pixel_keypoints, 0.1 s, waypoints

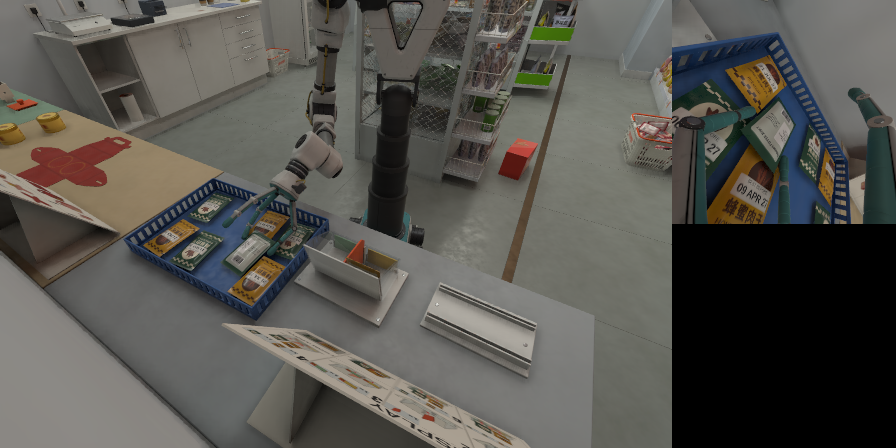R -217 42 806, -51 84 -16, -85 -53 -6, 135, tips 0 -56 199, 95 55 195, -48 28 199. Base. Camera 617, -3 -74 -68

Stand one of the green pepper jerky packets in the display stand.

R440464499440544500391501500t500506500i500500500m510494500 B500500500
